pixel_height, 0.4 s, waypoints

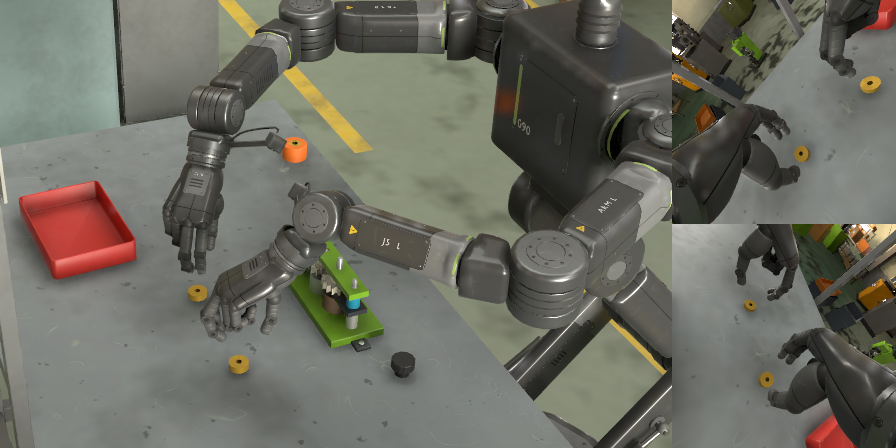R -147 1023 1387, 0 100 0, -25 0 -97, 47, tips 15 16 124, 24 78 125, 6 78 125, -10 40 64, -22 40 57. L -74 1030 1226, 0 100 0, 98 1 18, 48, tips 15 -15 124, 24 -78 125, 6 -79 125, -10 -40 64, -22 -40 57. Base. Camera 1106, 3 57 82, 100 -6 0

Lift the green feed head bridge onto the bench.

R242221133498524498501t500500500i500501500m500500500r500500502l500500501 L287278136500500500501t500500500i500499500m500500500r500500502l501500502 B500500500
